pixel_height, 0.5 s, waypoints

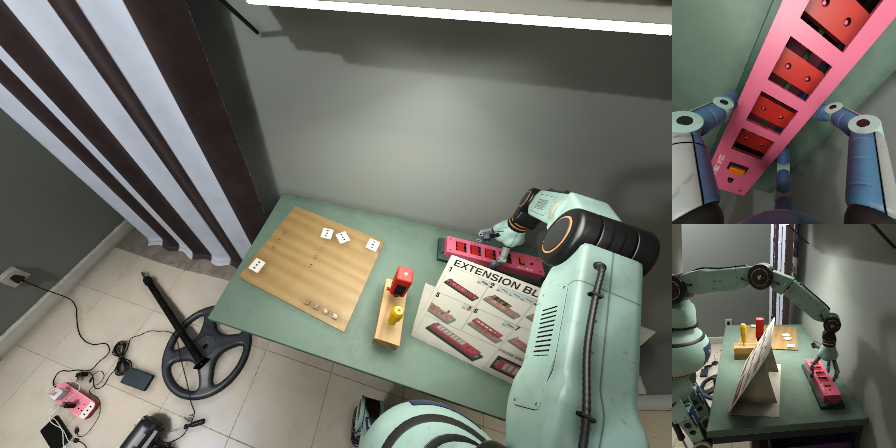R 569 750 451, -1 100 0, 28 0 96, 83, tips 0 -61 146, 32 24 146, -40 22 147. Base. Camera 803, 0 79 61, 100 0 0

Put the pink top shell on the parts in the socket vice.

R491249053500500500533t500495500i523509500m485509499 B500500500
